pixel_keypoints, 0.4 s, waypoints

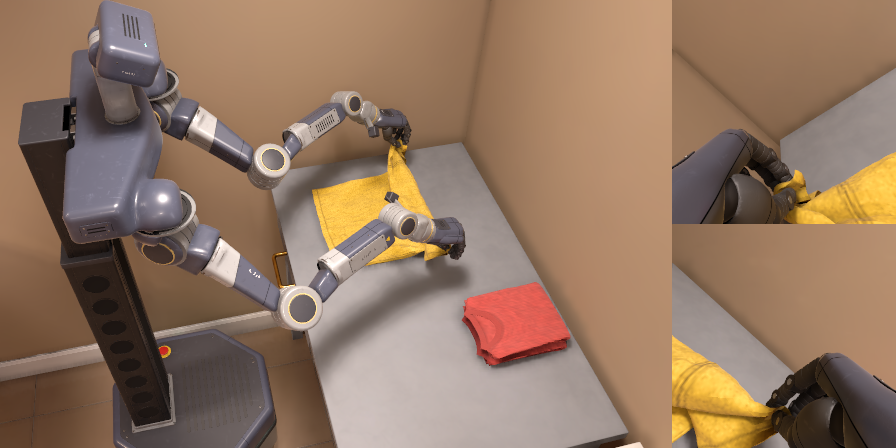R 276 59 1664, 21 60 77, 90 -43 10, 0, tips 17 47 121, 27 55 126, 3 50 125, -12 47 122, -27 49 110. L 180 -230 1936, 21 61 77, -90 42 -8, 0, tips 16 -46 121, 20 -61 126, 5 -57 125, -13 -52 122, -27 -54 109. Base. Camera 2180, 0 -68 -73

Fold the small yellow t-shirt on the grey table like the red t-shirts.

R612504520612550518619545518t501521489i492482491m501494497r500500500l500500500 L561348518563395517569391517t502480490i500518493m500508496r500499500l500500500 B500500500
